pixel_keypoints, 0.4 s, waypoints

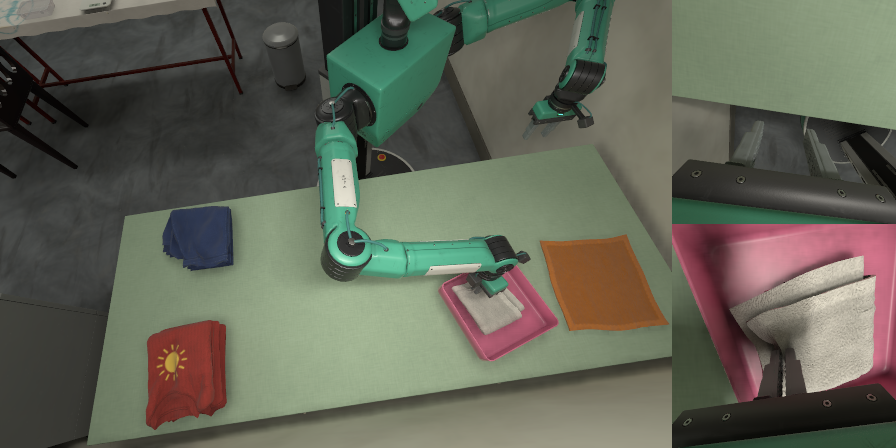R 415 189 886, 15 56 81, 39 72 -57, 5. L 626 -283 939, 6 40 91, -99 14 1, 49. Base. Camera 947, -6 -40 -91

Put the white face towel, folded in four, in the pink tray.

R657572466642592473649606467 L721320500687366500708362500 B500500500
